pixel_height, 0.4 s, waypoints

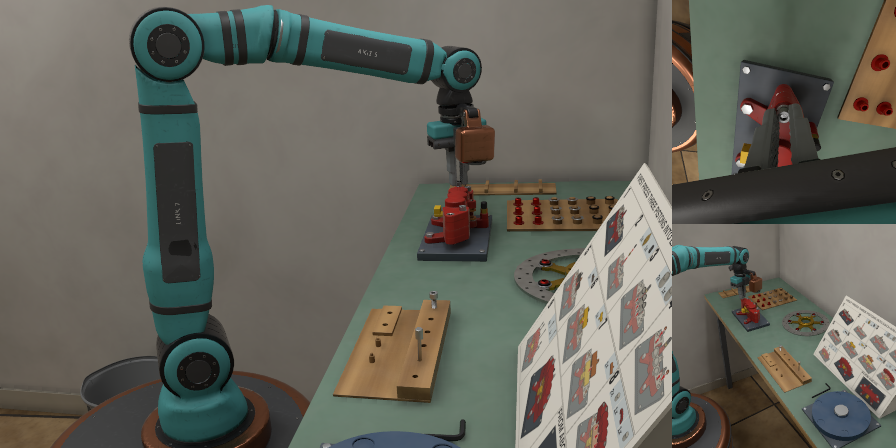R 217 402 1398, 0 100 0, 98 0 19, 12. Camera 505, -3 32 95, 100 9 0

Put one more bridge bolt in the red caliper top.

R457179101500522500510
